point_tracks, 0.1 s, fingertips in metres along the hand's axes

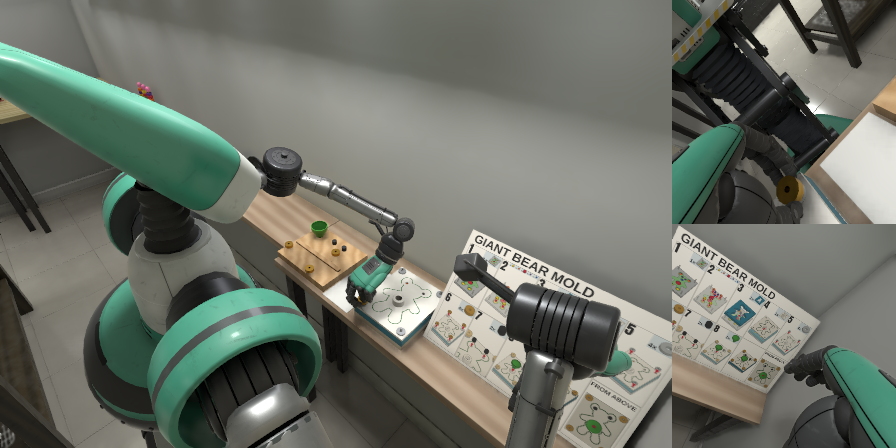R 263 191 466, 3 80 60, 83 -35 43, 96, tips 15 -12 123, 21 106 124, 4 106 125, -13 107 122, -28 104 102. L 71 194 975, 4 80 60, 88 -32 37, 20, tips 15 -29 124, 23 -65 125, 6 -64 125, -11 -43 56, -22 -41 51. Base. Camera 810, -3 -80 -60
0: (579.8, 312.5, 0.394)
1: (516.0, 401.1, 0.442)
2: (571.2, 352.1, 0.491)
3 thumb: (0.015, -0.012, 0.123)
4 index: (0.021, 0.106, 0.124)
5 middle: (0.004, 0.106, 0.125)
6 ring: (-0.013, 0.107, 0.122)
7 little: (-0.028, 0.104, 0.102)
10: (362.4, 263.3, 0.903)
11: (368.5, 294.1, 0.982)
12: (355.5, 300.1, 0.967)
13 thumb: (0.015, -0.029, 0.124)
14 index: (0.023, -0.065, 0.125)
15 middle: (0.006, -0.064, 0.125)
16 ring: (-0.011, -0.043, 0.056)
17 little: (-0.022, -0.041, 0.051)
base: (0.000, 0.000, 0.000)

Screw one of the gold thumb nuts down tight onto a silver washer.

0: (579.8, 312.7, 0.394)
1: (515.9, 401.3, 0.442)
2: (571.2, 352.3, 0.491)
10: (362.2, 263.2, 0.904)
11: (366.1, 295.0, 0.980)
12: (357.7, 298.9, 0.971)
13 thumb: (0.015, -0.030, 0.124)
14 index: (0.023, -0.064, 0.125)
15 middle: (0.006, -0.062, 0.125)
